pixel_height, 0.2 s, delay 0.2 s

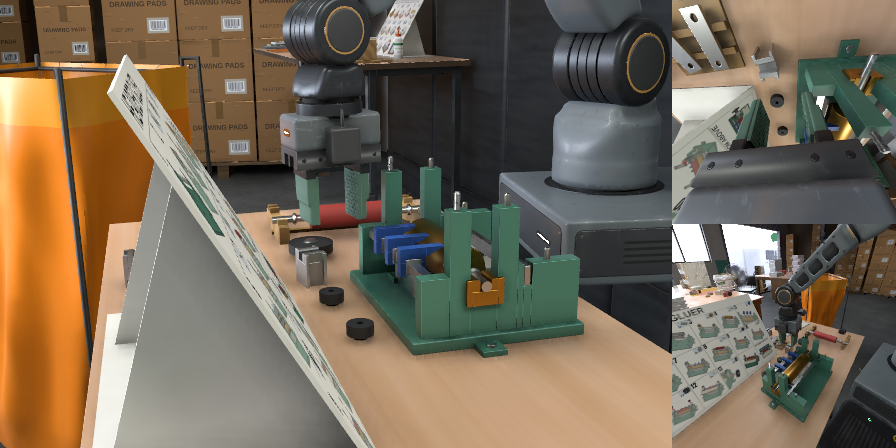R -8 203 849, 1 100 0, 93 -1 36, 43. Base. Camera 297, -1 25 97, 100 3 0

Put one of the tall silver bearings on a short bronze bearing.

R311222073500497501500
